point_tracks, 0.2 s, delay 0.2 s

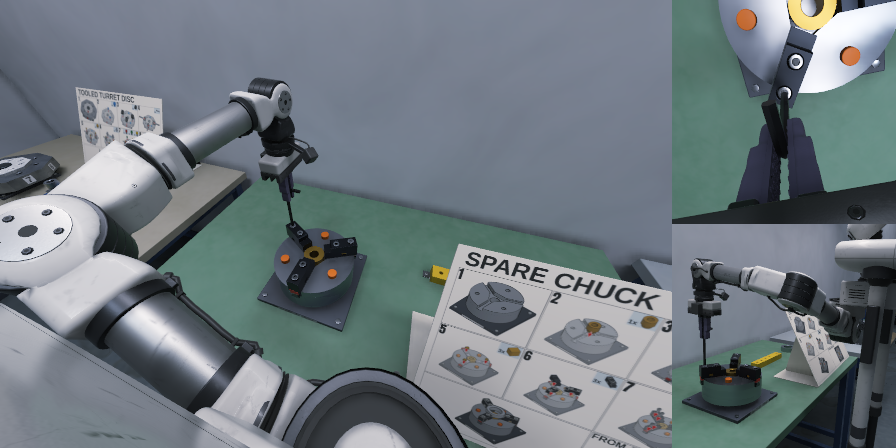R -124 -76 580, 0 72 70, -33 66 -68, 8. Base. Camera 613, 0 -72 -70
0: (279.2, 150.0, 0.496)
1: (289.6, 190.8, 0.589)
2: (284.6, 196.9, 0.570)
base: (0.000, 0.000, 0.000)

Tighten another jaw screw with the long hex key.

0: (279.8, 150.6, 0.500)
1: (287.1, 191.8, 0.590)
2: (288.2, 196.3, 0.576)
